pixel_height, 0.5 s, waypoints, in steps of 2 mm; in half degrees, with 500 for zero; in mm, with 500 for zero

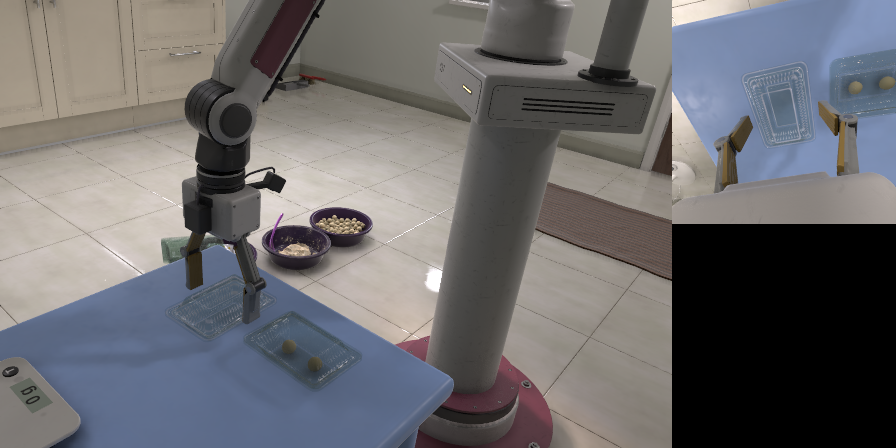R -131 482 705, -1 100 0, 78 0 -62, 111. Camera 1047, 4 44 90, 100 -8 0

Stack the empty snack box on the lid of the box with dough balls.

R221306273500500500485
